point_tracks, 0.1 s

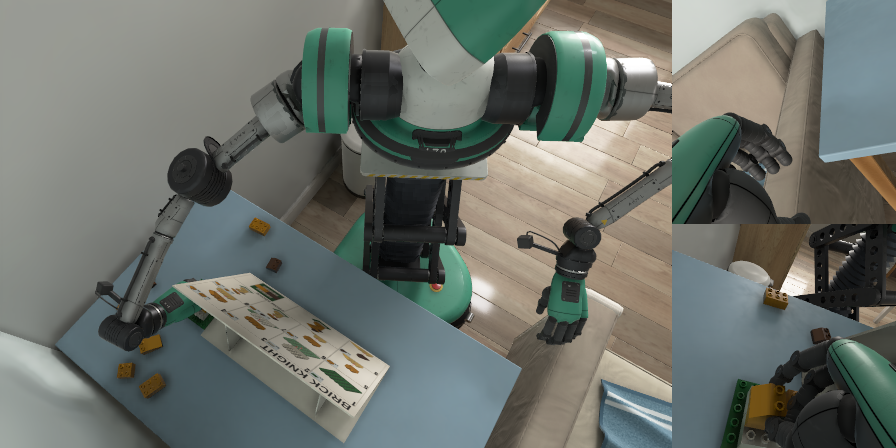R -352 176 1044, -6 25 97, 74 -64 21, 6, tips 16 35 123, 27 74 128, 5 39 114, -10 43 56, -22 42 51. L 450 215 959, 0 60 80, 16 -79 59, 46, tips 15 -17 124, 21 -77 125, 4 -78 125, -12 -78 122, -27 -80 109. Base. Camera 1782, -4 -46 -89
0: (172.2, 292.3, 0.928)
1: (182.7, 300.9, 1.041)
2: (191.6, 293.4, 1.047)
3: (0.016, 0.035, 0.123)
4: (0.027, 0.074, 0.128)
5: (0.005, 0.039, 0.114)
6: (-0.010, 0.043, 0.056)
7: (-0.022, 0.042, 0.051)
10: (564.2, 295.9, 0.863)
11: (539.4, 307.9, 0.978)
12: (542.9, 335.6, 0.939)
13: (0.015, -0.017, 0.124)
14: (0.021, -0.077, 0.125)
15: (0.004, -0.078, 0.125)
16: (-0.012, -0.078, 0.122)
17: (-0.027, -0.080, 0.109)
base: (0.000, 0.000, 0.000)

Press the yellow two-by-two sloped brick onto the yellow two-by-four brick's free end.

0: (174.5, 294.5, 0.938)
1: (185.6, 302.0, 1.052)
2: (192.4, 296.2, 1.056)
3: (0.019, 0.059, 0.113)
4: (0.022, 0.046, 0.120)
5: (0.005, 0.044, 0.118)
7: (-0.021, 0.042, 0.051)
10: (563.7, 296.4, 0.862)
11: (539.0, 308.3, 0.978)
12: (542.5, 336.1, 0.939)
13: (0.015, -0.016, 0.124)
14: (0.021, -0.078, 0.125)
base: (0.000, 0.000, 0.001)
